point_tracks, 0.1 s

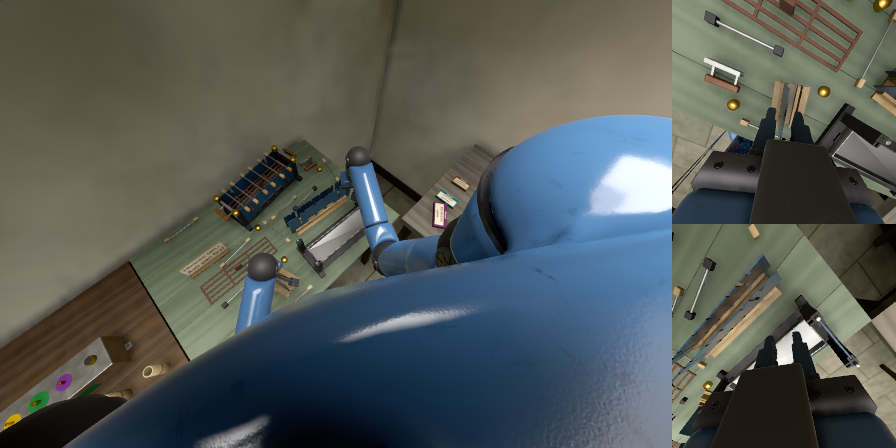R 63 -132 904, -2 31 95, 99 -13 7, 25. L -230 185 782, -19 33 92, 48 -79 38, 24. Base. Camera 930, 0 -43 -90
0: (353.8, 174.9, 0.790)
1: (345.3, 191.0, 0.903)
2: (356.2, 189.6, 0.906)
10: (265.8, 271.4, 0.671)
11: (272.8, 270.5, 0.790)
12: (265.2, 281.7, 0.773)
base: (0.000, 0.000, 0.000)

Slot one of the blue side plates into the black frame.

0: (346.8, 173.9, 0.792)
1: (339.7, 189.8, 0.905)
2: (350.7, 189.9, 0.906)
